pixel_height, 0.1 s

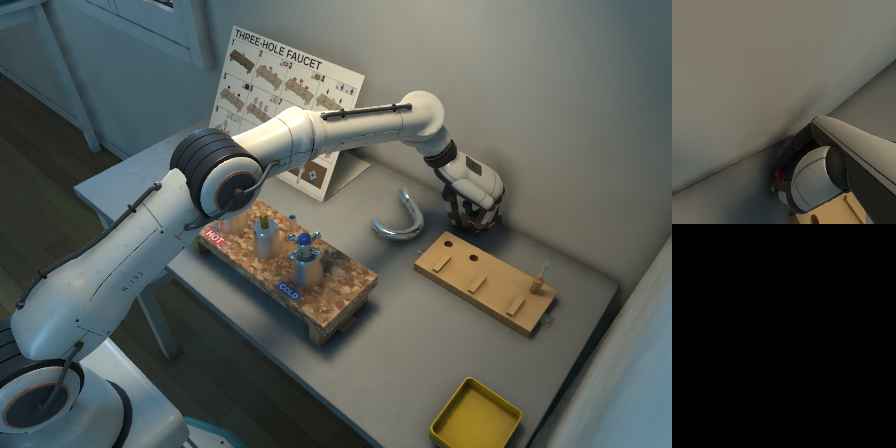R 280 756 780, 0 100 0, 98 0 -20, 12, tips 21 49 176, 33 83 178, 9 82 178, -14 57 89, -30 56 80. Base. Camera 777, 0 70 71, 100 1 0

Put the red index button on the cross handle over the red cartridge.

R465220021500500500488t501515495i499493498m500493497r500500496l501501497 B500500500
